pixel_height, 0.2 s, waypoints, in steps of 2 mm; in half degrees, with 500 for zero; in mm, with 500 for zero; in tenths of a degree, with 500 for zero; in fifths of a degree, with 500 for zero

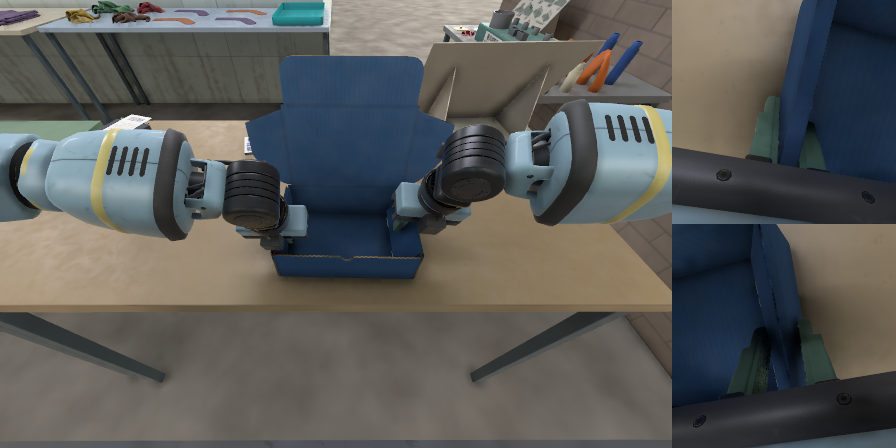R 139 383 331, -13 93 33, 99 14 0, 26. L -104 416 329, 2 92 40, 100 -1 -2, 10. Base. Head 0 49. Camera 1257, 0 75 66, 100 0 0

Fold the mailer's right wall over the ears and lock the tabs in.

R408228433509501487491 L285238417503499500499 B500500500 E500500
